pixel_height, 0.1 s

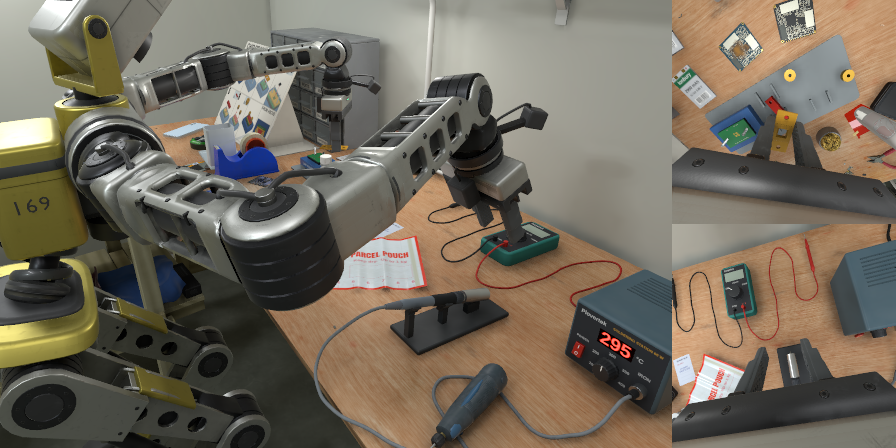R 224 318 610, 41 88 23, 48 0 -87, 45. L -1 361 1119, 0 100 0, -23 0 -97, 26. Base. Camera 460, -1 46 89, 100 2 0

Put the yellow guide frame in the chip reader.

R499224142 L331137106500532500494 B500500500
